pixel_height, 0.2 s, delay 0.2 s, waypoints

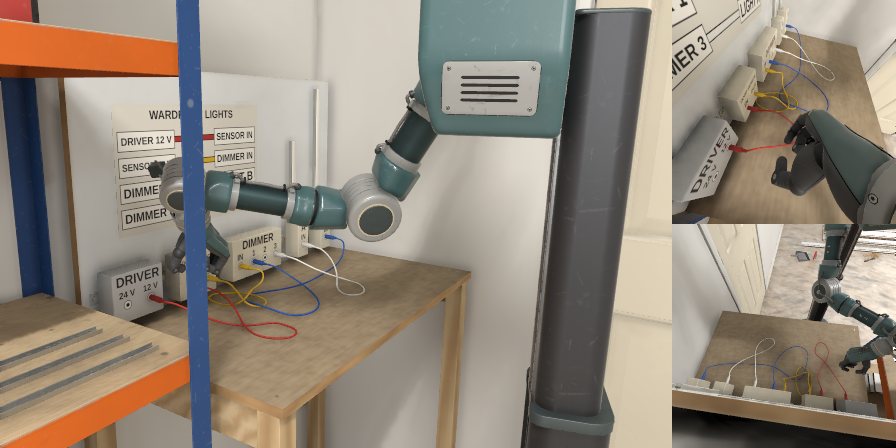R -272 324 1020, -43 89 15, 62 18 76, 12, tips 17 28 106, 17 66 108, 6 44 74, -10 40 66, -21 39 60. Base. Camera 442, 0 21 98, 100 -2 0

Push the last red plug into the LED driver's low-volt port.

done
